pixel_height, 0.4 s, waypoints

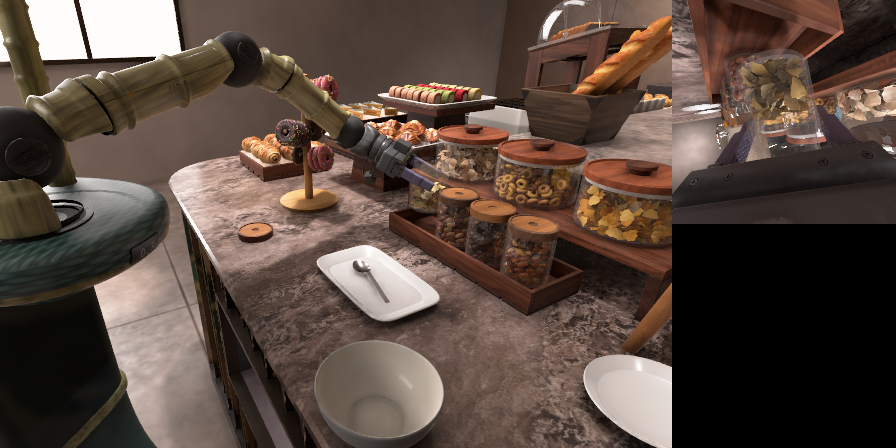R 216 303 906, 84 41 -36, 39 0 92, 82. Camera 438, -1 41 91, 100 1 0

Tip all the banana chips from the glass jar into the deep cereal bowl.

R410172165500501500479
